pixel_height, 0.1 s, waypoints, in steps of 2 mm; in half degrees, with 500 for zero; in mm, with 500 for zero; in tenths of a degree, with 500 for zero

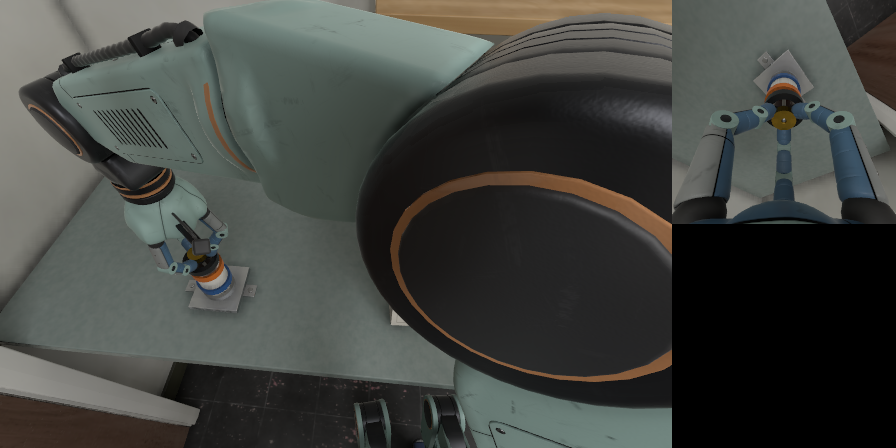R -219 412 252, -1 100 1, -96 0 -28, 21, tips 0 -19 146, 16 9 146, -16 9 146. Base. Camera 1365, 0 80 60, 100 0 0

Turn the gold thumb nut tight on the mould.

R195251477500605501486t500513494i482491491m516490491 B500499500
